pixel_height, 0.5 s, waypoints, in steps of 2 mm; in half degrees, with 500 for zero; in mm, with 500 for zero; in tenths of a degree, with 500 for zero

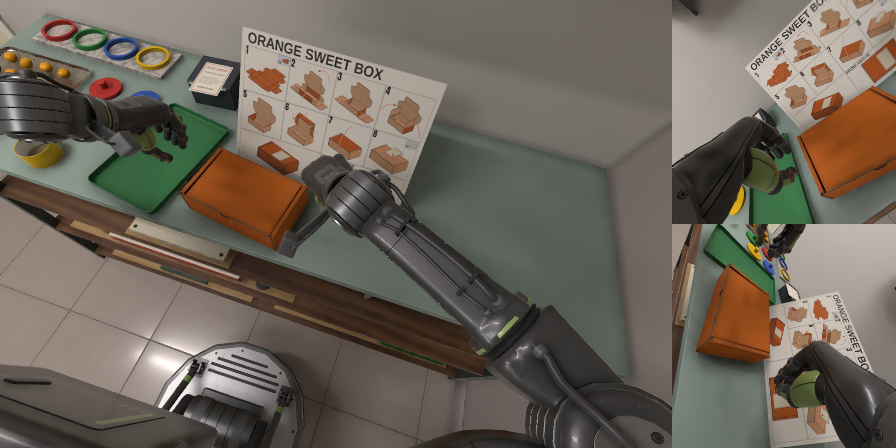R 17 500 313, 20 96 22, -56 -7 82, 0, tips 14 43 124, 22 52 126, 4 51 125, -12 51 122, -28 53 109. L -277 477 399, 4 99 9, -43 10 -90, 20, tips 15 -29 124, 21 -64 126, 4 -65 125, -13 -65 121, -27 -67 109. Base. Camera 1510, 6 89 46, 100 -6 0

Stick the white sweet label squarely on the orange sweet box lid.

R322207498511529522500t501503499i500498499m500499500r500501500l500500500 L172119510532488490501t500501500i500500500m500500500r500500500l500500500 B500500500
